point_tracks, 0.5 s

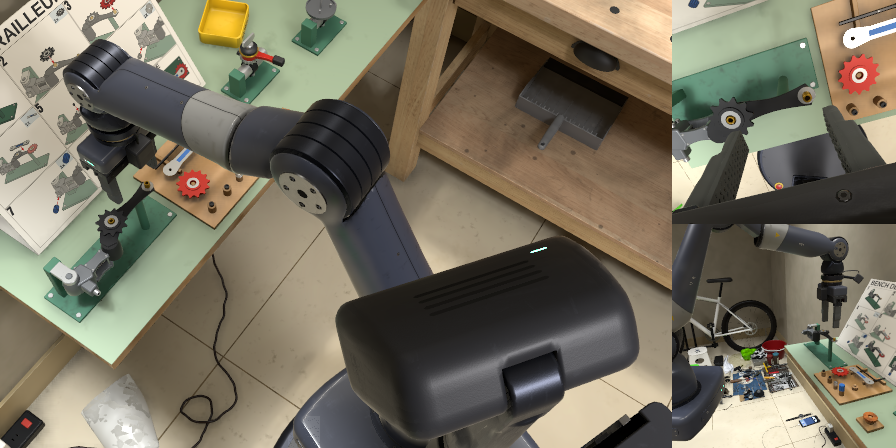R -293 -68 1152, -6 49 87, 56 -71 43, 64. Base. Camera 1147, 6 -49 -87
0: (116.1, 126.8, 1.047)
1: (111.5, 196.4, 1.134)
2: (150.4, 156.3, 1.170)
base: (0.000, 0.000, 0.000)

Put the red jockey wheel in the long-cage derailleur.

0: (172.9, 107.1, 1.125)
1: (164.6, 173.7, 1.211)
2: (199.6, 136.7, 1.248)
